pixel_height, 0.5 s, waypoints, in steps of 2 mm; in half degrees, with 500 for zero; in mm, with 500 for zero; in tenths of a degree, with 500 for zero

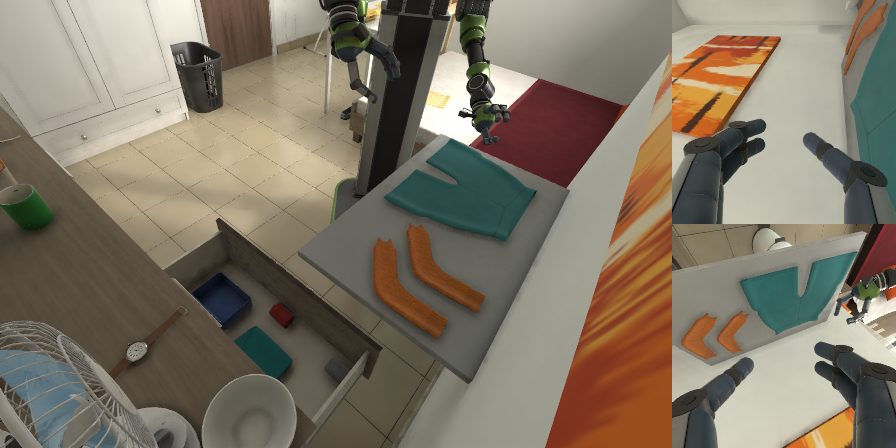R 129 327 753, 68 71 -18, 56 -35 75, 66, tips 0 -42 145, 12 41 147, -12 41 147. L 506 478 858, -6 -25 -97, -2 97 -25, 40, tips 0 30 146, 12 -28 147, -12 -28 147. Base. Camera 1487, 5 73 68, 100 -7 0

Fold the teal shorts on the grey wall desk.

R386091574513516482488t500507500i500493500m500493500 L490133502503515483505t500503500i500497500m500497500 B500500500
